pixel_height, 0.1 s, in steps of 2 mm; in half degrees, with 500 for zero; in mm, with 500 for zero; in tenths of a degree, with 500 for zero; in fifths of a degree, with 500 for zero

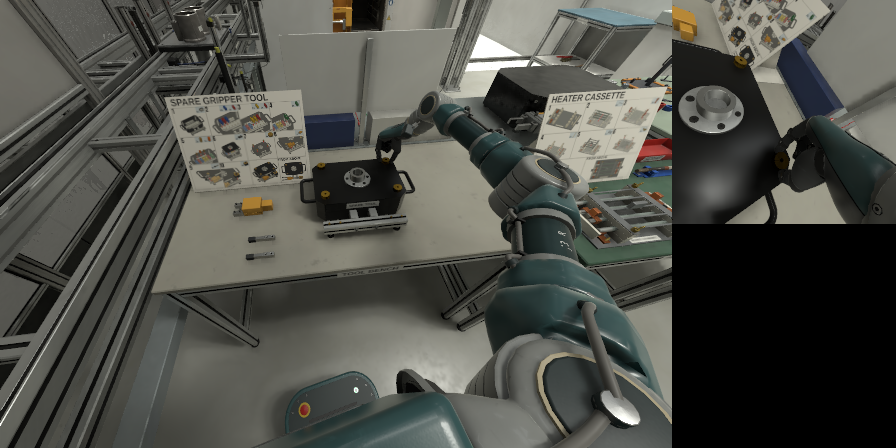R 167 468 639, -2 100 -1, -74 -1 67, 7, tips 4 30 124, 24 60 126, 6 44 73, -10 41 65, -21 40 59. Base. Head -17 52. Camera 1422, 0 79 61, 100 0 0

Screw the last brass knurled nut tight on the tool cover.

R385159477500500500493t513510497i494490496m500500500l500500500 B500500500
